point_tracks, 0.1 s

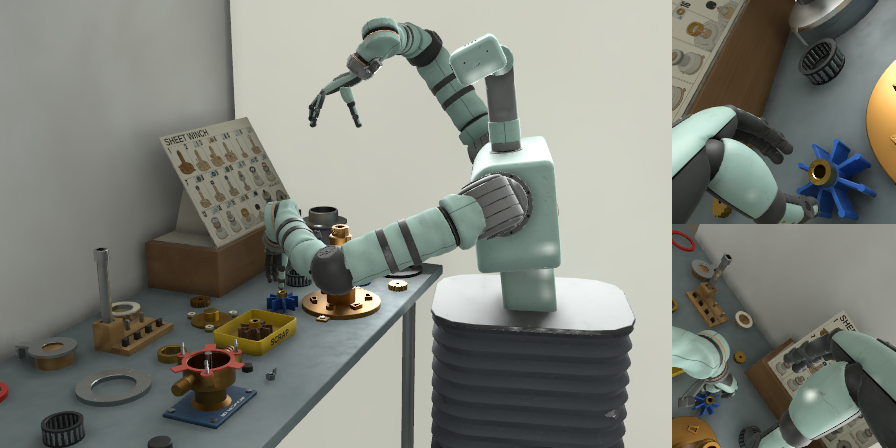R -1 -218 1683, 1 97 26, -98 -4 20, 81, tips 13 -10 103, 18 89 104, 3 90 105. L -137 133 1819, 1 97 26, 37 24 -90, 43, tips 13 -11 104, 18 -67 105, 4 -67 105. Base. Camera 667, -1 -97 -26
0: (333.8, 65.2, 1.652)
1: (357.5, 122.2, 1.673)
2: (311.9, 121.5, 1.692)
3: (0.013, -0.010, 0.103)
4: (0.018, 0.089, 0.104)
5: (0.003, 0.090, 0.105)
10: (274.4, 230.5, 1.788)
11: (280.4, 284.2, 1.791)
12: (272.2, 276.0, 1.847)
13: (0.013, -0.011, 0.104)
14: (0.018, -0.067, 0.105)
15: (0.004, -0.067, 0.105)
base: (0.000, 0.000, 0.000)

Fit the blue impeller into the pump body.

0: (334.0, 65.2, 1.651)
1: (357.6, 122.1, 1.673)
2: (312.0, 121.4, 1.692)
10: (275.7, 231.7, 1.790)
11: (281.6, 285.2, 1.794)
12: (273.5, 277.2, 1.849)
13: (0.013, -0.013, 0.104)
14: (0.018, -0.066, 0.105)
15: (0.004, -0.066, 0.105)
